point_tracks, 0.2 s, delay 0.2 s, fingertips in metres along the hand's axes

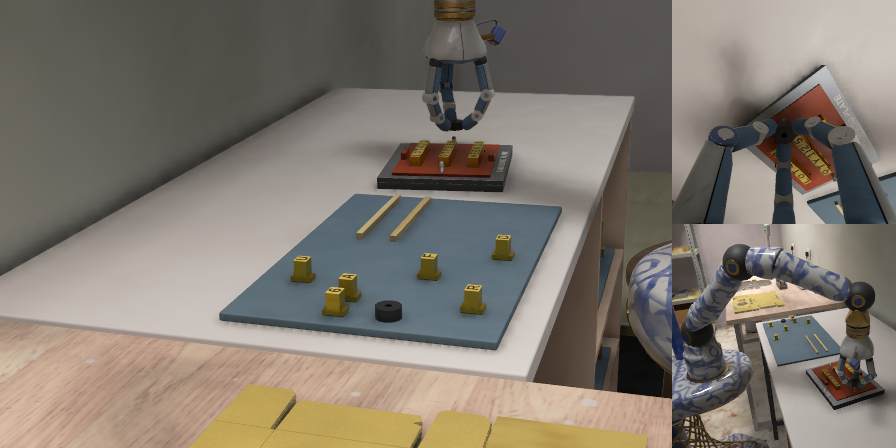R 175 -154 1561, 3 95 31, 16 30 -94, 20, tips 0 -18 146, 16 9 146, -16 9 146. Base. Camera 395, -3 -95 -31
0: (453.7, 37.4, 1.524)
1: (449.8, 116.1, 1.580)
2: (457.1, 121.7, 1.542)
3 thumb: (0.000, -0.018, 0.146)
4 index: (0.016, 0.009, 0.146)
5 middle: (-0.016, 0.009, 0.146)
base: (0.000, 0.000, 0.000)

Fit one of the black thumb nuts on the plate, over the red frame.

0: (453.1, 45.3, 1.528)
1: (450.6, 124.5, 1.577)
2: (455.1, 128.1, 1.553)
3 thumb: (0.000, -0.009, 0.142)
4 index: (0.004, 0.003, 0.140)
5 middle: (-0.005, 0.002, 0.141)
